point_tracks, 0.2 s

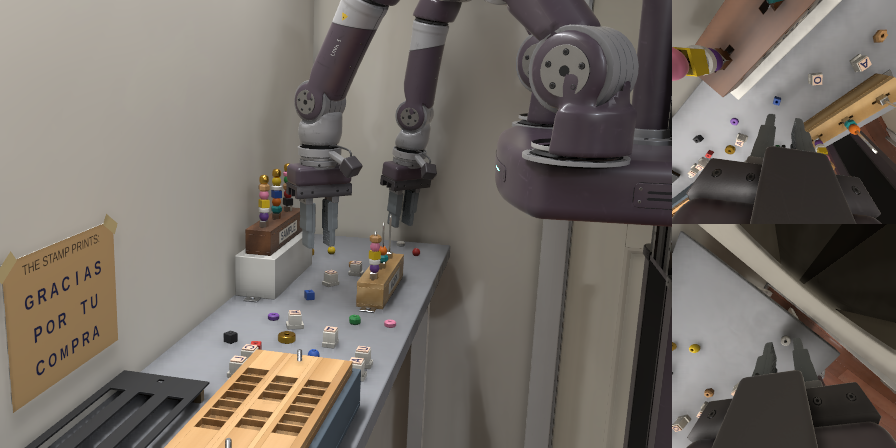R 135 -10 1644, -10 94 34, 84 -11 54, 26. L -28 24 1288, -2 97 23, 91 -8 40, 26. Base. Camera 424, 2 -97 -23
0: (407.0, 163.1, 1.603)
1: (390.7, 219.5, 1.631)
2: (408.4, 217.2, 1.656)
10: (318.4, 164.9, 1.260)
11: (330.4, 236.4, 1.297)
12: (304.6, 238.8, 1.279)
base: (0.000, 0.000, 0.000)

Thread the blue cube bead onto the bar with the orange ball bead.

0: (406.9, 163.1, 1.603)
1: (390.7, 219.6, 1.631)
2: (408.3, 217.3, 1.656)
10: (311.1, 183.2, 1.261)
11: (323.2, 254.4, 1.297)
12: (296.6, 256.4, 1.282)
